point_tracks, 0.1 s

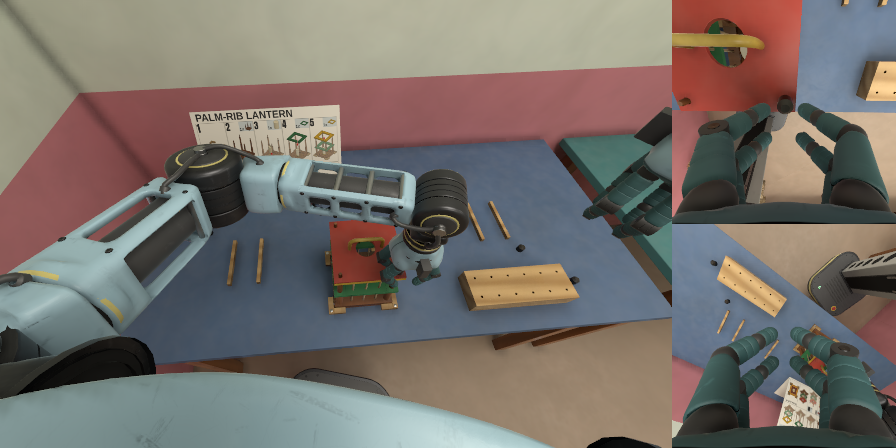R 360 -13 347, 0 55 84, -77 54 -35, 12, tips 19 -14 131, 19 14 132, -19 14 131, -19 -14 131. L 133 95 528, 0 55 84, 100 -7 5, 27, tips 19 22 131, 19 -22 131, -19 -22 131, -19 22 131. Base. Camera 719, 0 -55 -84
0: (727.1, 136.8, 0.246)
1: (618.8, 206.2, 0.352)
2: (608.7, 219.3, 0.341)
3: (0.019, -0.014, 0.131)
4: (0.019, 0.014, 0.132)
5: (-0.019, 0.014, 0.131)
6: (-0.019, -0.014, 0.131)
10: (418.2, 241.7, 0.428)
11: (414.4, 270.5, 0.529)
12: (390.7, 272.5, 0.527)
13: (0.019, 0.022, 0.131)
14: (0.019, -0.022, 0.131)
15: (-0.019, -0.022, 0.131)
16: (-0.019, 0.022, 0.131)
base: (0.000, 0.000, 0.000)

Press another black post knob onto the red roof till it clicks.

0: (727.1, 136.8, 0.246)
1: (618.9, 206.2, 0.352)
2: (608.7, 219.4, 0.341)
4: (0.019, 0.015, 0.132)
10: (424.7, 229.9, 0.398)
11: (419.3, 262.9, 0.500)
12: (394.0, 265.0, 0.497)
